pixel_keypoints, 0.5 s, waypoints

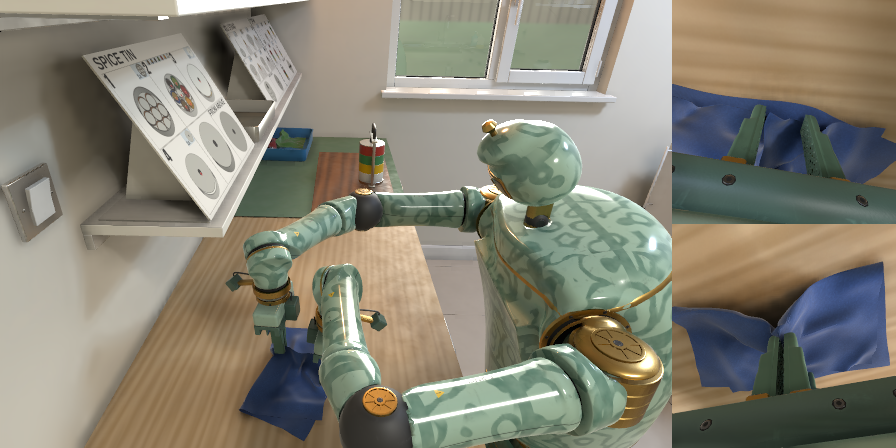R -111 241 848, 5 89 46, 16 -46 87, 3. L -17 291 850, -10 87 49, -17 47 -87, 36. Base. Camera 676, 2 -88 -47

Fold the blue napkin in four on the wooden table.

R437606500442683503445675497 L496653505 B500500500
